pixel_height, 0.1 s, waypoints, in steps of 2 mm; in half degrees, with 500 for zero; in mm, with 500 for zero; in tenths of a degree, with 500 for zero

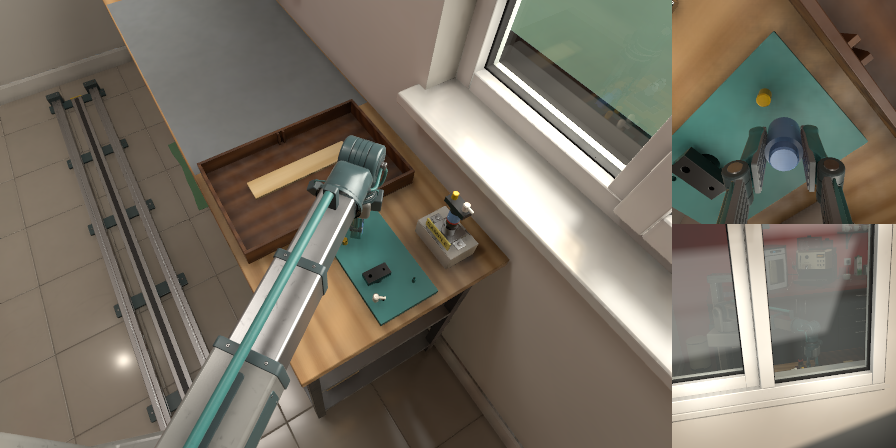R 42 811 496, 0 100 0, 17 0 99, 27. Base. Camera 1659, -1 85 53, 100 1 0

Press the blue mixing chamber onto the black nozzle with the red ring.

R330237439500493500474 B500500500
